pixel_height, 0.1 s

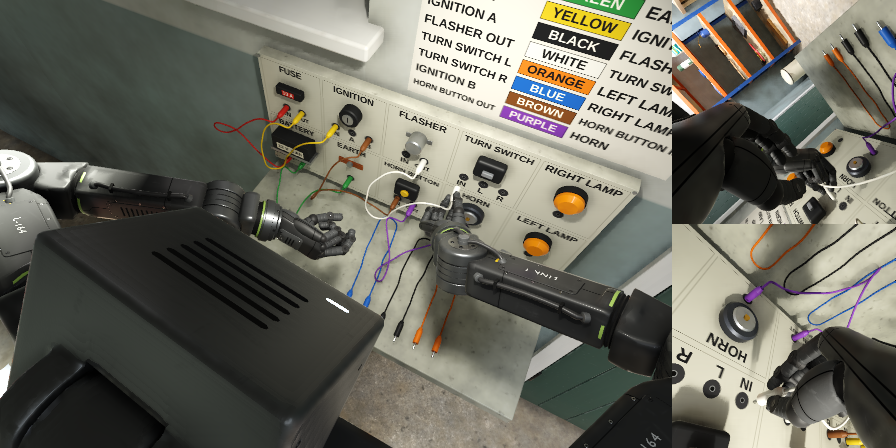R 210 648 465, 29 -4 95, -29 95 13, 3, tips 11 29 104, 19 45 105, 5 46 105, -8 36 47, -18 35 43. L 7 623 393, 80 24 56, -50 -25 83, 21, tips 12 -22 104, 20 -56 106, 5 -56 105, -9 -33 56, -18 -33 50. Base. Camera 868, -1 84 54, 100 1 0

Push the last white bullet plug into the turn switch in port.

R454198220500500500497t502509497i500495498m500496498r500499500l500500500 L342226245500500500501t500500500i499500500m500500500r500500500l501500500
